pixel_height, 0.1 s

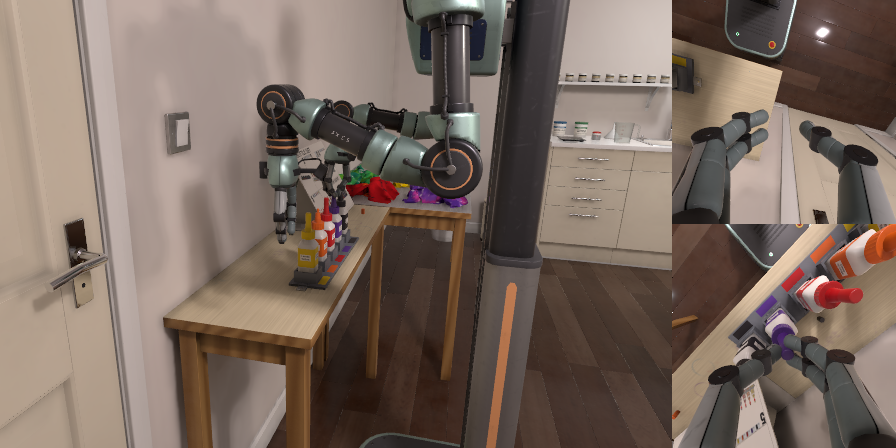R 4 327 1444, -7 100 -7, -81 -10 -58, 2, tips 0 -10 145, 12 8 147, -12 9 147. L -94 279 889, 0 100 0, -2 0 -100, 34, tips 0 26 145, 12 -25 146, -12 -25 146. Base. Camera 513, 1 28 96, 100 -2 0

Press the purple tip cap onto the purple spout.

R334192182500500500498t500510496i500493497m500490496 L283230234500500500501t500501500i500500500m500500500 B500500500
